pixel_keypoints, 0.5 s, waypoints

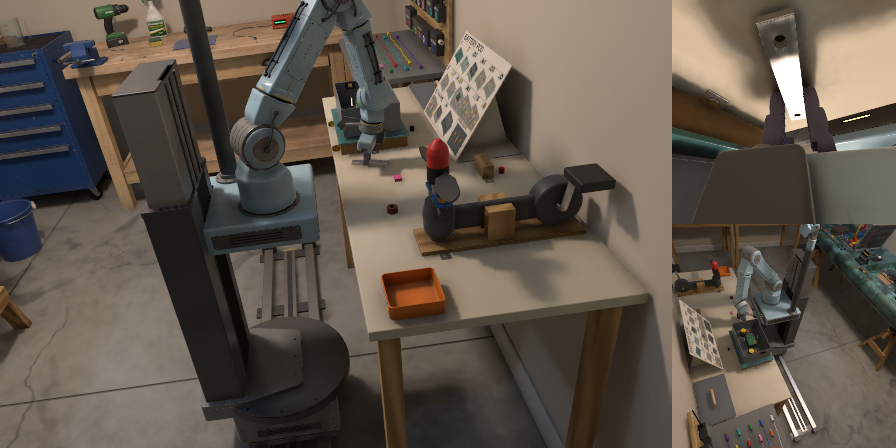R 95 -199 1642, -6 83 56, -25 53 -81, 18. Base. Camera 1539, -11 -85 -52

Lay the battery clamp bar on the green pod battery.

R531283470528341467526345475 B500500500
